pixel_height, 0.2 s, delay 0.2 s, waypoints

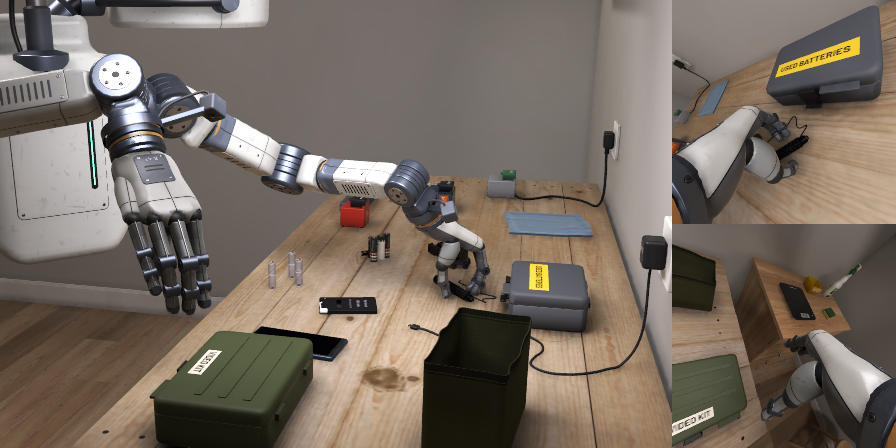R -168 292 814, 0 100 0, 52 0 -85, 96, tips 15 -12 123, 21 106 124, 4 106 125, -13 107 122, -28 104 102. L 216 490 1328, 0 100 1, -91 0 -42, 38, tips 15 -20 124, 24 -73 125, 6 -73 125, -10 -40 66, -22 -39 59. Camera 504, 0 27 96, 100 0 0

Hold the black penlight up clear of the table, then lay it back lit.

R176280213 L459288015500500500491t500495500i500505500m500505500r500500500l500499500
